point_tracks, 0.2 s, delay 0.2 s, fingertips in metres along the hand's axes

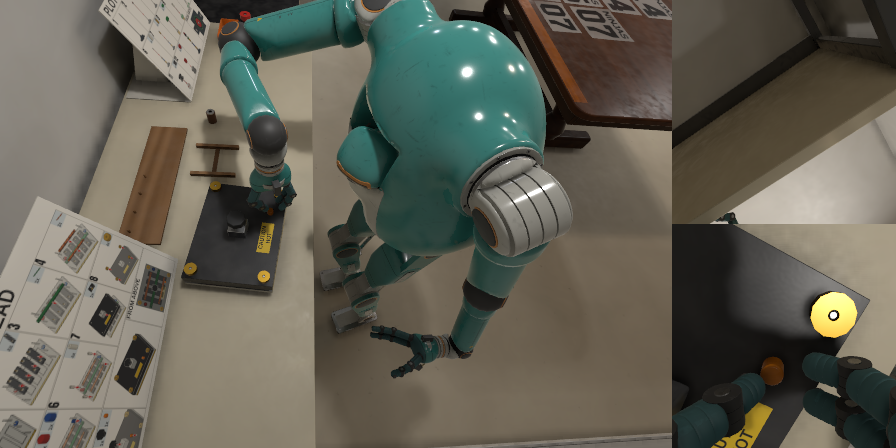R -154 -47 820, -12 49 86, 89 -33 31, 21, tips 0 -20 146, 12 19 147, -12 18 147. L 133 341 906, -96 -3 -28, 24 42 -88, 126, tips 0 75 145, 12 -74 147, -12 -74 147. Base. Camera 1544, 12 -49 -86
0: (269.3, 173.0, 0.716)
1: (263.6, 206.2, 0.814)
2: (279.6, 200.8, 0.827)
3 thumb: (0.000, -0.020, 0.146)
4 index: (0.012, 0.019, 0.147)
5 middle: (-0.012, 0.018, 0.147)
10: (424.2, 346.9, 0.939)
11: (395.3, 372.0, 0.842)
12: (375.1, 331.2, 0.970)
13 thumb: (0.000, 0.075, 0.145)
14 index: (0.012, -0.074, 0.147)
15 middle: (-0.012, -0.074, 0.147)
base: (0.000, 0.000, 0.000)

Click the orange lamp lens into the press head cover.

0: (275.2, 171.2, 0.720)
1: (268.9, 204.3, 0.818)
2: (284.9, 199.0, 0.830)
4 index: (0.012, 0.018, 0.146)
5 middle: (-0.012, 0.019, 0.147)
10: (424.2, 346.9, 0.939)
11: (395.4, 372.1, 0.842)
12: (375.1, 331.2, 0.970)
